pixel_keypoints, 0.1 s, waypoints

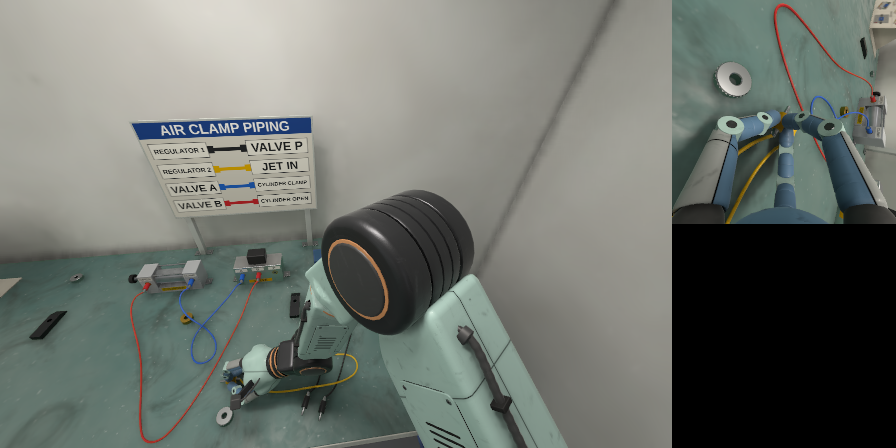R -240 358 587, -78 47 41, -26 -85 46, 6, tips 0 -13 146, 5 3 143, -10 9 145. Base. Head -7 38. Camera 1522, 0 -79 -61

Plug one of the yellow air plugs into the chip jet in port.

R430703479395730482394716477t500505498i498499499m505494496 B500501500 E499499
